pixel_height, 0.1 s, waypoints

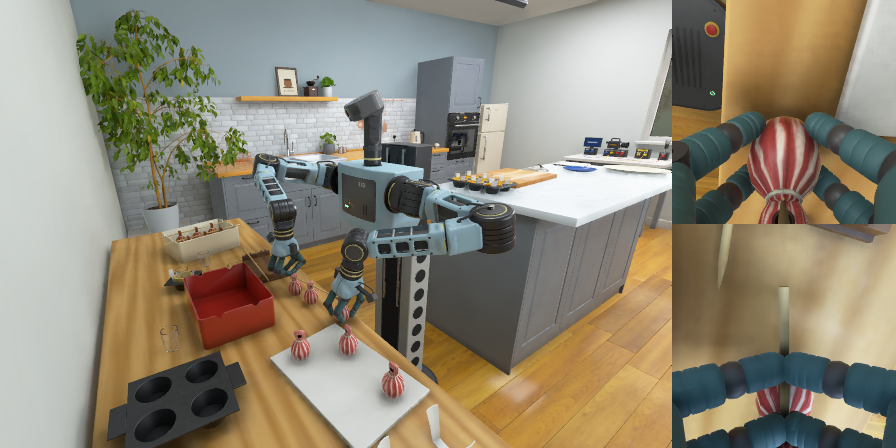R -168 489 935, 1 100 -1, 70 0 71, 0, tips 19 -5 109, 19 6 109, -19 6 109, -19 -5 108. L 5 514 766, -17 97 19, -72 1 -69, 22, tips 19 19 130, 19 -18 131, -19 -22 131, -19 21 131. Base. Camera 540, -1 32 95, 100 2 0

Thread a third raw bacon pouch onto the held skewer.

R287275051500500500500t500508495i500486486m500487488r500514485 L326303025500496500486t500494498i500511496m500512496r500487496 B501500500
